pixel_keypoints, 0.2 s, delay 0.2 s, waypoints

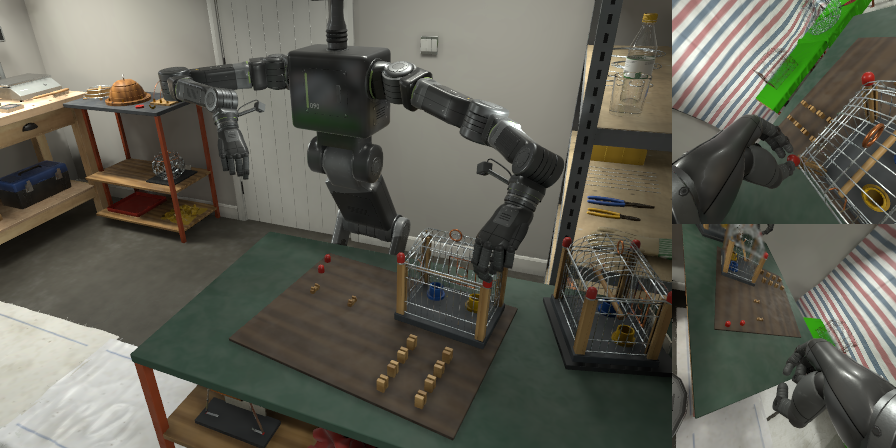R -258 -127 1400, 5 88 47, 35 42 -84, 4, tips 17 33 106, 18 61 108, 6 43 74, -10 40 66, -22 39 59. L 301 93 989, 4 88 46, 74 -34 58, 11, tips 15 -35 124, 24 -60 125, 6 -60 126, -10 -41 63, -21 -39 58. Base. Camera 757, -4 -88 -47

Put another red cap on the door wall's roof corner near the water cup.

R400369500406427502408434497t500500500i500499500m500500499l500500500 L646444493647521497634534486t500510501i499491500m500493500r500500503l500500501 B500500500
